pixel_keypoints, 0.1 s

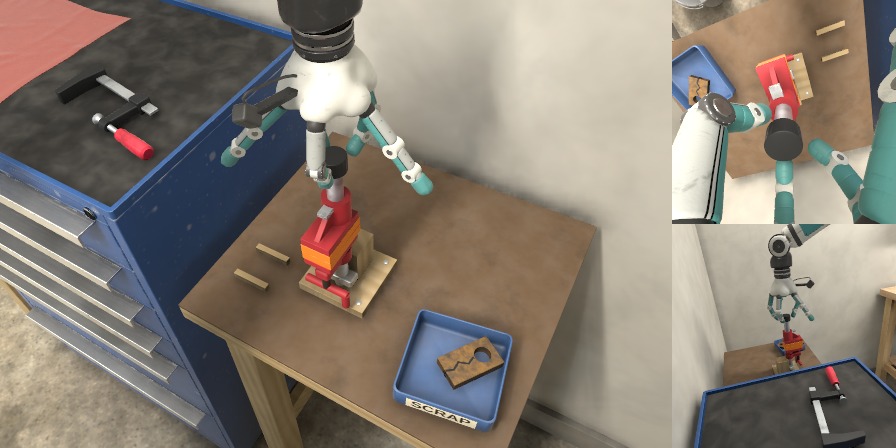R -4 -77 667, 5 64 76, 24 -75 62, 48, tips 0 -32 146, 113 -37 129, 19 26 147, -18 26 147, -111 -36 131. Base. Camera 1504, -5 -65 -76

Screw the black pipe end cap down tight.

R489271500501433497489371503i500500500m500500500r500501499l498499498 B500500500
